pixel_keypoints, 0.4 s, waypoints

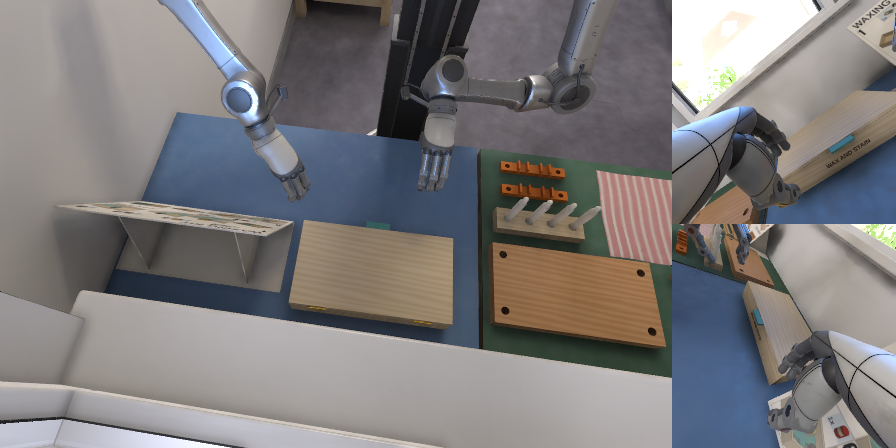R -106 -102 916, -1 42 91, 61 72 -33, 52, tips 13 17 134, 25 85 135, 7 85 135, -11 85 132. L 207 -108 903, -7 80 60, 12 -59 80, 49, tips 13 -18 134, 25 -83 135, 7 -84 135, -12 -84 131. Base. Camera 926, 1 -42 -91

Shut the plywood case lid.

done
